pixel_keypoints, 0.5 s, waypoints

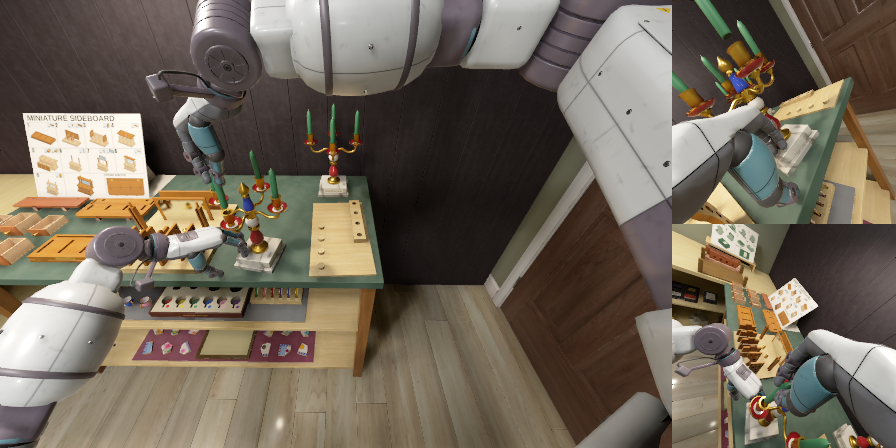R -243 -99 502, -3 76 65, -77 -43 47, 3, tips 22 44 153, 34 67 154, 9 67 154. L -295 105 701, 26 56 79, -69 68 -26, 61, tips 22 -17 153, 30 -99 154, 6 -99 155. Base. Head -24 40. Camera 568, 0 -77 -64

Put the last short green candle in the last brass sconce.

R361341525382434523378430518t500511497i499495498m499493497 L369527521385574515405547515t500501500i500501500m501509500 B501500500 E502500
